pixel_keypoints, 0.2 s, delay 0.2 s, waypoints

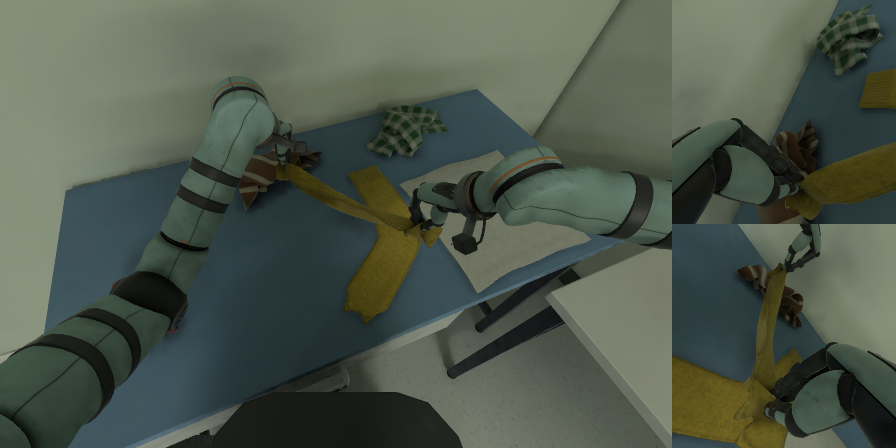R 149 0 529, 0 57 82, -56 -68 47, 0, tips 14 35 103, 18 47 105, 7 45 105. L -102 -128 617, 0 57 82, -13 81 -57, 0, tips 11 -37 104, 18 -38 104, 3 -42 106. Base. Head 0 48. Camera 1365, 0 -57 -82

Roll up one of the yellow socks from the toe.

R605425500589504500581492500t504534478i498475486m497488493 L439325500446411497450397503t508464475i495524483m502515490 B502491488 E497500
